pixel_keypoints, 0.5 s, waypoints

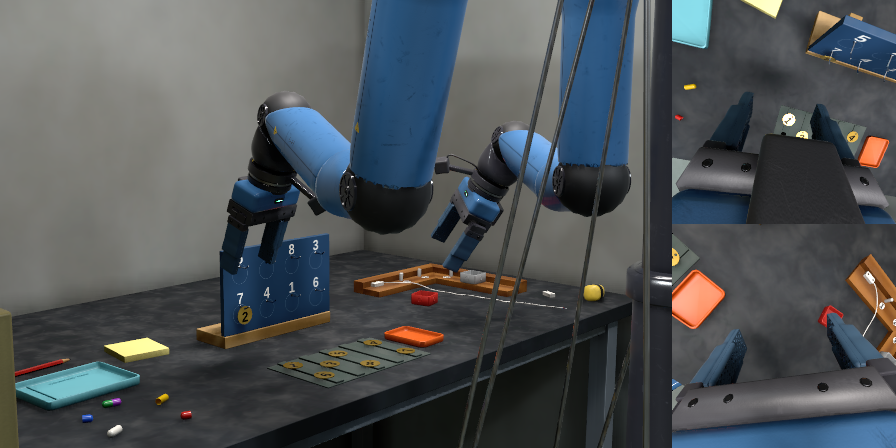R 195 43 1644, -47 80 38, -10 -48 87, 94. L -128 50 1374, -27 88 40, 63 -16 76, 70. Camera 1281, 0 -99 -15

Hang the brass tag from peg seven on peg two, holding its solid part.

R644453500 L474558540449609550417621568
